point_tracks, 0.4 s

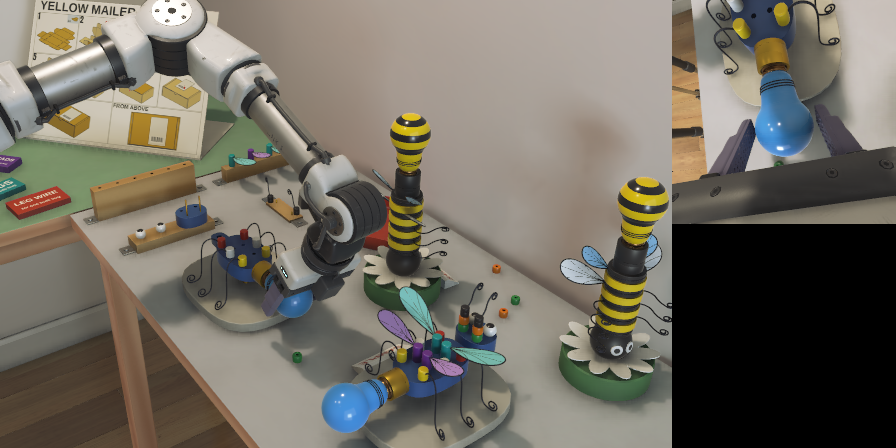R -63 107 1132, -38 54 75, 79 -23 57, 68. Base. Camera 1493, 0 -86 -51
0: (321.6, 254.7, 1.042)
1: (265.3, 306.5, 1.107)
2: (315.6, 288.9, 1.157)
base: (0.000, 0.000, 0.000)

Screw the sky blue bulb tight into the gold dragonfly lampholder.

0: (273.4, 292.8, 1.015)
1: (273.4, 322.3, 1.131)
2: (309.3, 272.4, 1.134)
